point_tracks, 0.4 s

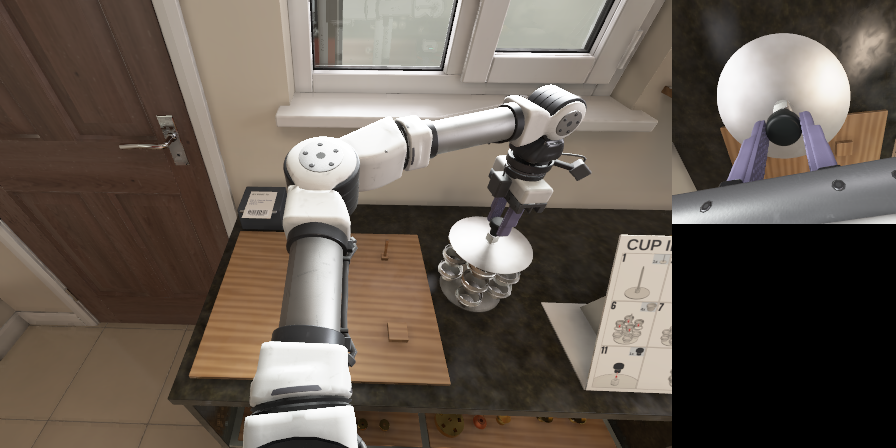R 321 -2 630, 0 73 68, 8 68 -73, 32. Base. Head -15 43. Camera 641, 0 -73 -68
0: (522.6, 170.7, 0.548)
1: (492.3, 213.3, 0.649)
2: (504.4, 231.3, 0.611)
base: (0.000, 0.000, 0.000)
head: (-0.263, 0.749)

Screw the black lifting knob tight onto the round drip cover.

0: (523.6, 170.9, 0.548)
1: (501.6, 219.6, 0.635)
2: (496.5, 224.3, 0.626)
